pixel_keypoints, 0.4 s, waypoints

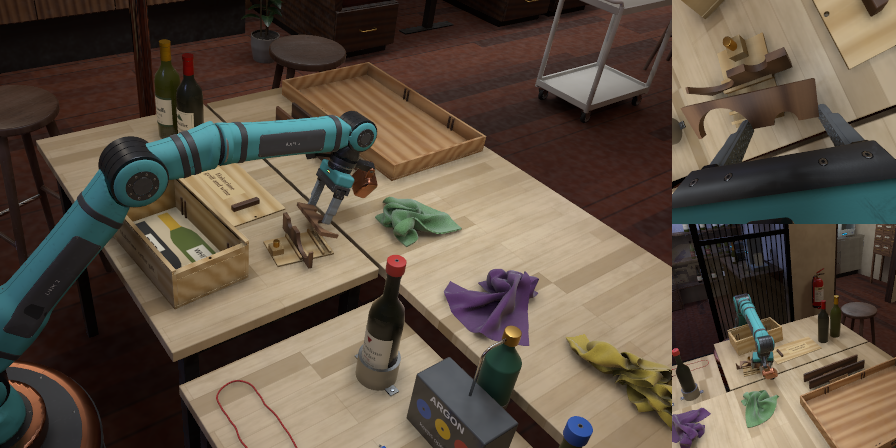R -41 -34 1724, -40 87 29, -39 -45 80, 90. Base. Camera 1063, 9 -80 -60

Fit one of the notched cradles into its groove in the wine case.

R443367516444439500438436505 B500500500
